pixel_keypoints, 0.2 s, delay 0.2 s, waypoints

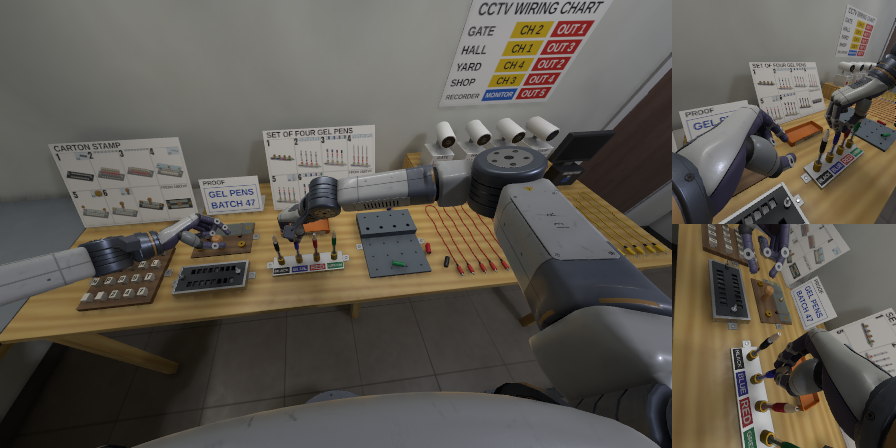R -119 40 653, 0 66 75, -84 -41 36, 3, tips 15 37 124, 23 55 125, 6 55 125, -10 43 56, -22 42 51. L -305 38 606, 72 36 59, -13 91 -40, 10, tips 15 -29 124, 15 -64 125, 7 -44 74, -10 -40 66, -21 -39 60. Base. Head -7 49. Camera 655, 0 -66 -75

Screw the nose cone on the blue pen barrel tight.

R452475500459522499459517501t501510497i499494498m500497499r500500500l501499501 L337495500384529497389510502t500500500i500500500m500500499l500500500 B500500499
